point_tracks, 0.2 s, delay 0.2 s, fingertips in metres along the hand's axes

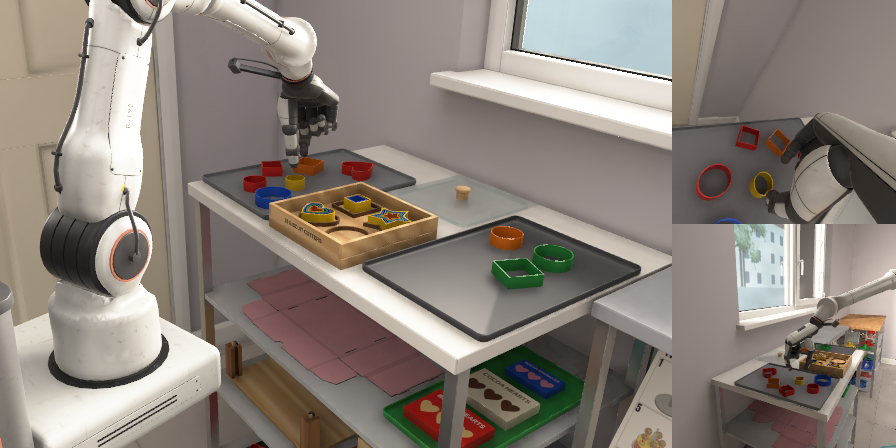R -79 -152 1524, -1 92 40, 24 -39 89, 30, tips 22 31 176, 21 103 178, 9 62 105, -14 57 93, -31 55 85. Base. Camera 1391, 3 -92 -39
0: (297.7, 96.9, 1.476)
1: (294.7, 155.6, 1.502)
2: (301.4, 148.6, 1.547)
3 thumb: (0.022, 0.031, 0.176)
4 index: (0.021, 0.103, 0.178)
5 middle: (0.009, 0.062, 0.105)
6 ring: (-0.014, 0.057, 0.093)
7 little: (-0.031, 0.055, 0.085)
base: (0.000, 0.000, 0.000)

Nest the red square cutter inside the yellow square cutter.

0: (277.0, 93.0, 1.539)
1: (276.3, 149.5, 1.565)
2: (277.3, 142.4, 1.611)
3 thumb: (0.021, 0.030, 0.176)
4 index: (0.021, 0.102, 0.178)
6 ring: (-0.014, 0.057, 0.094)
7 little: (-0.030, 0.055, 0.084)
